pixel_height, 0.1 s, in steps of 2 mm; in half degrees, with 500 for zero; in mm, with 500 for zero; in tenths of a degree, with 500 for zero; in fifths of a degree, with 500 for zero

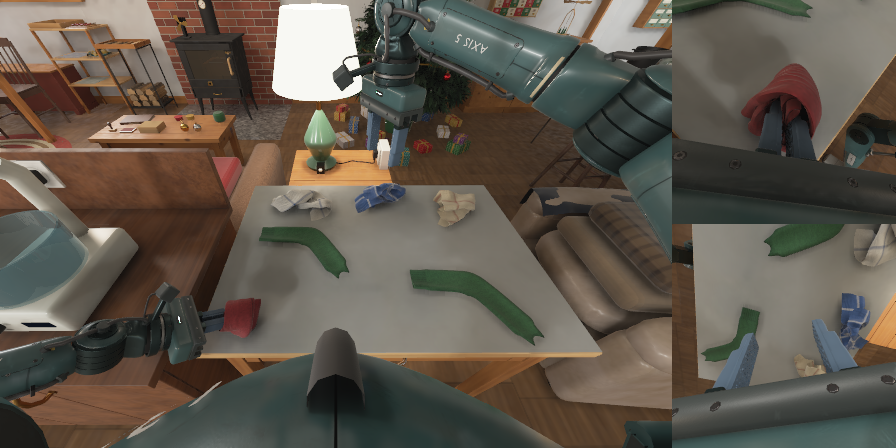R 91 238 436, 0 100 0, -47 1 88, 60. L -223 519 236, 68 55 48, 58 0 -82, 6. Base. Head 0 45. Camera 1324, 0 71 71, 100 0 0

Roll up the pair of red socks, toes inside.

R382150543 L233314403500500500498 B500500500
